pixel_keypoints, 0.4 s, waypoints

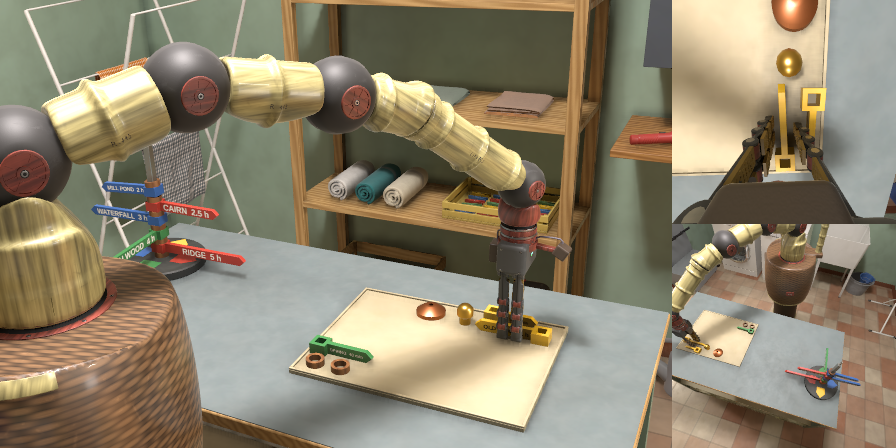R 328 187 1488, 3 92 39, 44 -36 82, 31. Base. Camera 1619, -4 -92 -39

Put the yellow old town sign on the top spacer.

R678562500673653509676645492 B500500500
